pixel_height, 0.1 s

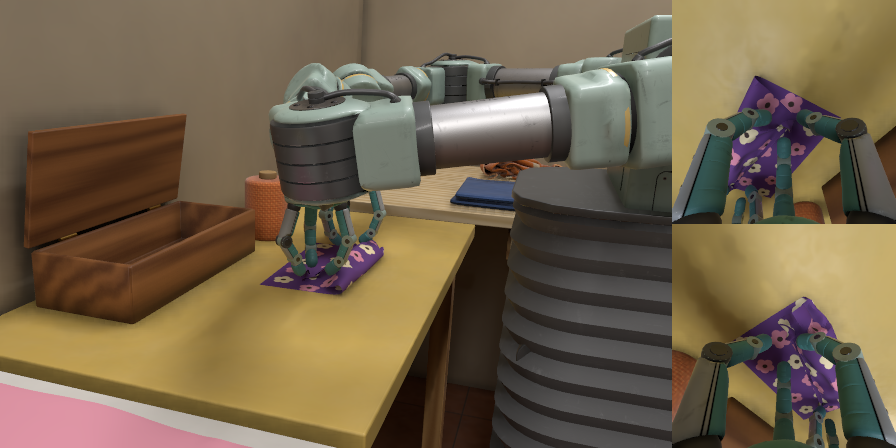R 31 282 1035, 0 100 0, 17 0 -99, 34, tips 0 -24 146, 22 13 147, -22 13 147. L -24 284 876, 0 100 0, -77 0 -64, 35, tips 0 25 147, 22 -12 147, -22 -13 147. Base. Camera 316, 1 25 97, 100 -3 0

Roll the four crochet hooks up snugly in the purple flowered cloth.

R344221054502486501506t500496500i502502500m498501500 L308248053500513501505t500503500i502499500m498499500 B500500500
